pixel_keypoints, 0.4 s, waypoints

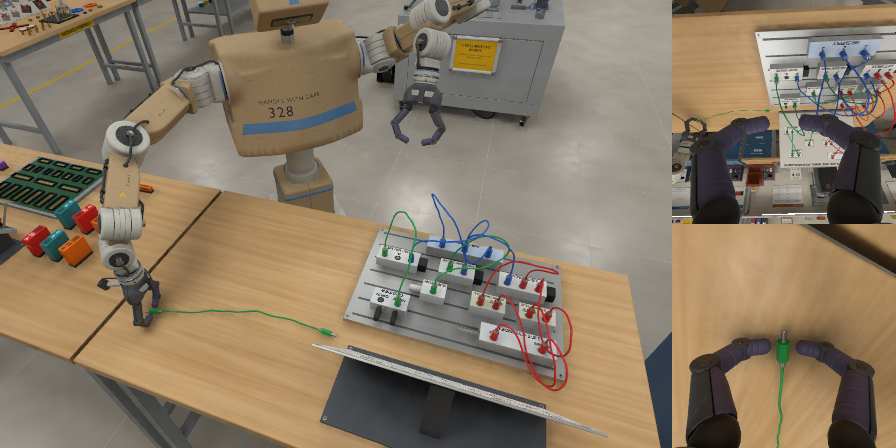R -471 230 1065, 4 73 68, 1 -68 73, 25, tips 0 -22 130, 0 20 130. L 197 -198 1037, -12 95 28, 94 20 -27, 30, tips 0 24 129, 0 -23 130. Base. Camera 871, -4 -73 -68

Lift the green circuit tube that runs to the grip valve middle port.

R301588501316641504321623499t500504501i500496501 L585307500586383501569380499i500499500 B500500500
